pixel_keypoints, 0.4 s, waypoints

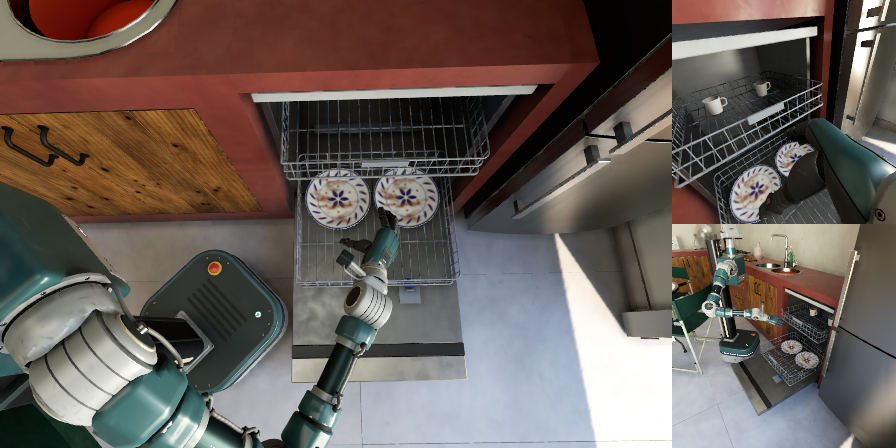R 66 7 846, -36 -38 85, 79 -61 6, 96, tips 15 -12 123, 21 106 124, 4 106 125, -13 107 122, -28 104 102. Camera 1449, -2 -28 -96

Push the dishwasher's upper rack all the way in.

R555489562510479546547438547
